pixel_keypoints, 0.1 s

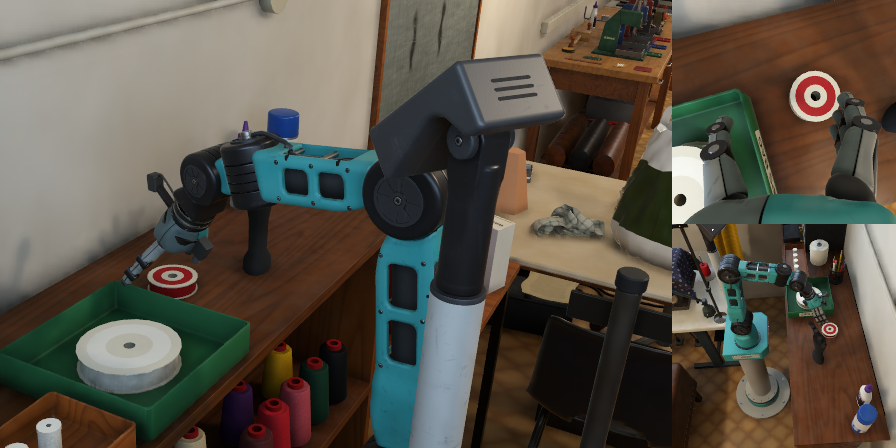R -264 58 1293, -46 56 69, 63 -34 70, 106, tips 0 -63 121, 19 60 123, 0 58 123, -19 58 123. Camera 669, 7 -91 -40

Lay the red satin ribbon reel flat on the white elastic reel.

R359485530301565535363524528t500503501i500496501m500497501r500498500
